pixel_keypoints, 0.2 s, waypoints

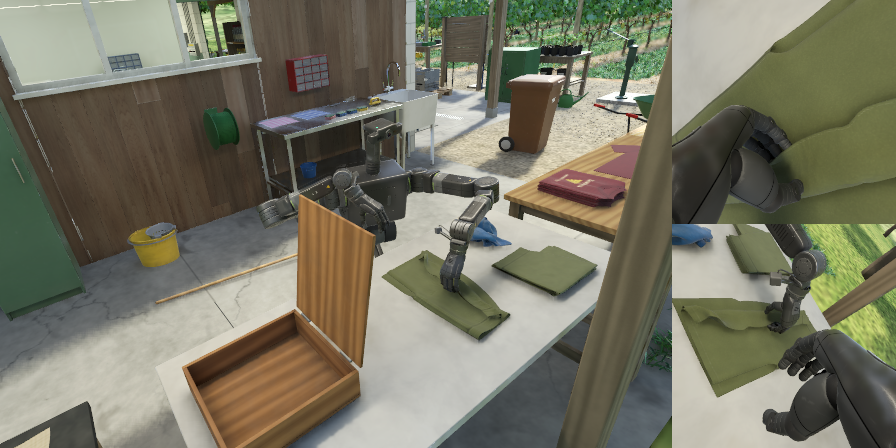R 143 9 1510, 9 88 47, 94 8 -33, 50, tips 15 14 124, 21 79 125, 4 79 125, -13 80 122, -27 82 109. L 450 223 1529, 40 70 59, 69 -66 31, 35, tips 15 -20 124, 21 -71 125, 4 -71 125, -13 -72 122, -28 -75 109. Base. Camera 982, -9 -88 -47

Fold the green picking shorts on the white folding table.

R535459500527501501546503499t500500500i500500500m500500500r500500500l500500500 L607556500618581499611592501t500496500i500504500m500505500r500505500l500505500 B500500500
